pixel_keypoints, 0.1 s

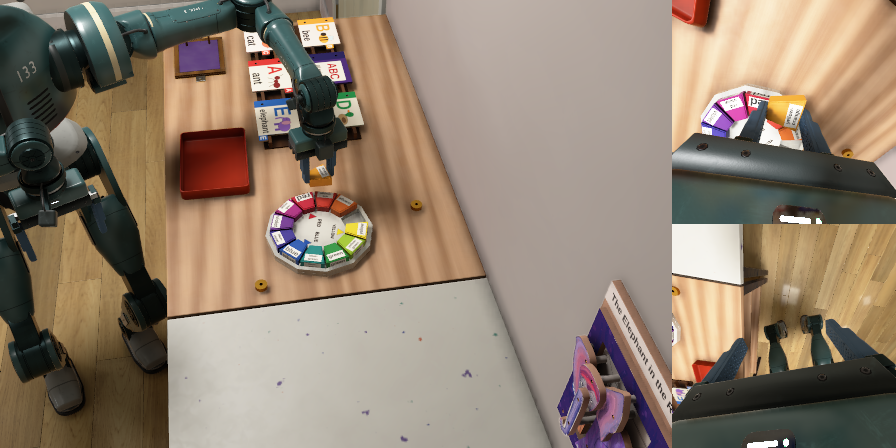R -452 24 1267, 0 68 73, -85 39 -36, 110. L -38 -107 1593, -2 67 74, 92 -28 27, 44. Base. Camera 1173, 0 -68 -73

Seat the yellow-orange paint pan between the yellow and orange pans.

R212444500 L502381480514440480489452481
